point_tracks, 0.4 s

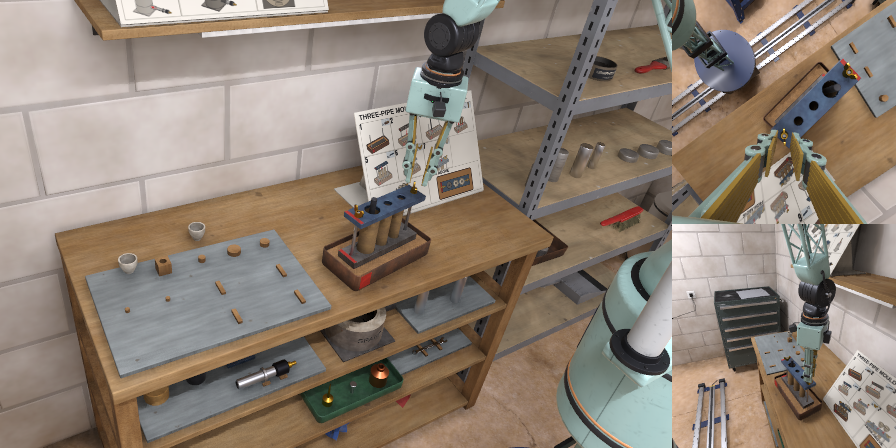R 196 -121 1415, -12 79 60, -97 -22 10, 26. Camera 947, 11 -80 -59
0: (428.1, 127.0, 1.343)
1: (427.0, 174.0, 1.413)
2: (407.9, 169.9, 1.417)

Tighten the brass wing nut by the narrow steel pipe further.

0: (426.9, 130.0, 1.348)
1: (425.9, 176.7, 1.417)
2: (406.9, 172.6, 1.422)
